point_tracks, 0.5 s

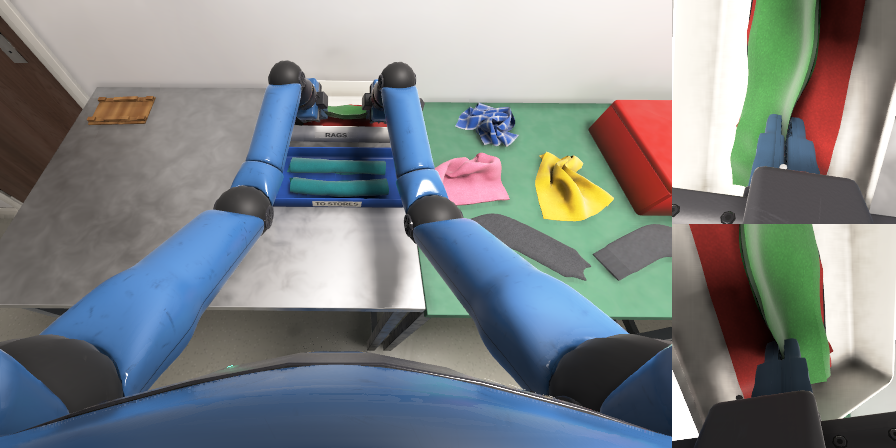R 103 -315 860, -12 -6 99, -1 -100 -6, 3. L -41 -318 861, 29 -3 96, -5 100 5, 6. Base. Head 0 60. Camera 636, 0 -50 -87
0: (382.4, 98.0, 0.741)
1: (370.8, 117.0, 0.861)
2: (370.8, 108.9, 0.860)
10: (304.6, 96.8, 0.746)
11: (320.7, 116.9, 0.861)
12: (321.1, 107.6, 0.860)
base: (0.000, 0.000, 0.000)
head: (-0.001, 1.050)

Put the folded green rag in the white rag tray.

0: (382.7, 99.5, 0.743)
1: (371.0, 121.1, 0.863)
2: (371.0, 107.7, 0.861)
10: (304.8, 98.9, 0.748)
11: (320.7, 121.2, 0.864)
12: (321.3, 107.0, 0.862)
